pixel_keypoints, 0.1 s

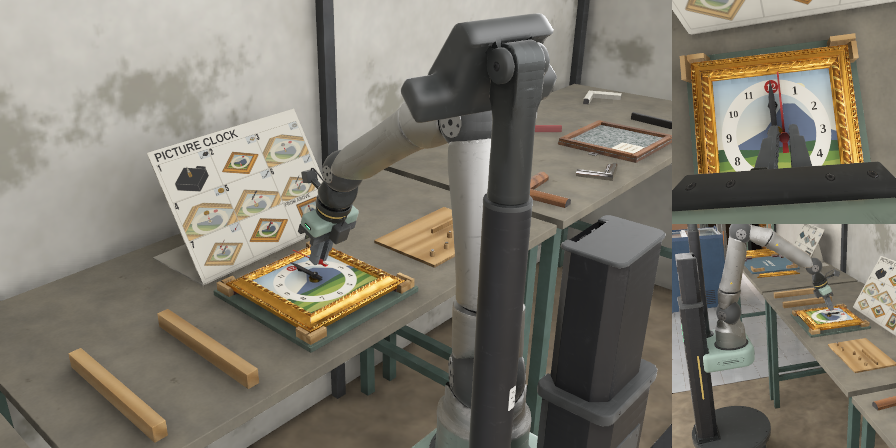R -35 65 1477, -22 73 65, 74 -31 59, 12. Base. Camera 764, -3 -91 -42

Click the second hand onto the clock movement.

R490486497474554500482549495 B500500500
